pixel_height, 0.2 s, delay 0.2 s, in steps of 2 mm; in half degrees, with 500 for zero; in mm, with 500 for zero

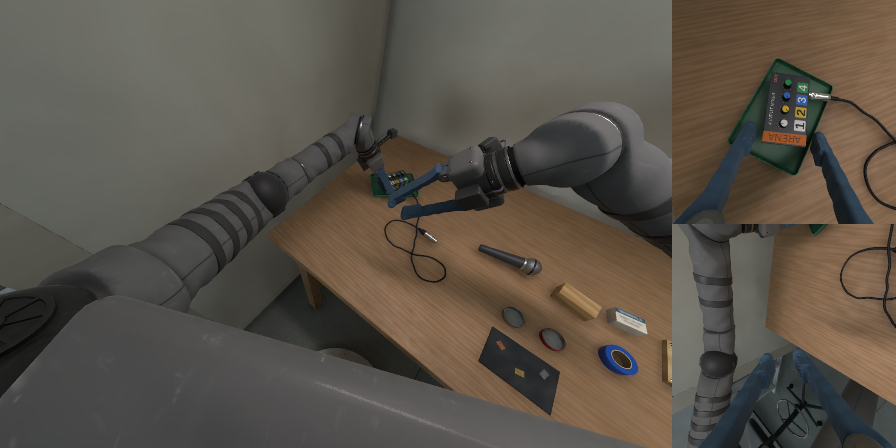R 134 347 301, -62 74 26, 72 67 -19, 27. L 178 574 619, 46 88 12, 32 -3 -95, 80. Camera 1417, 0 81 59, 100 0 0

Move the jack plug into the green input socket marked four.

L382168452500500500500
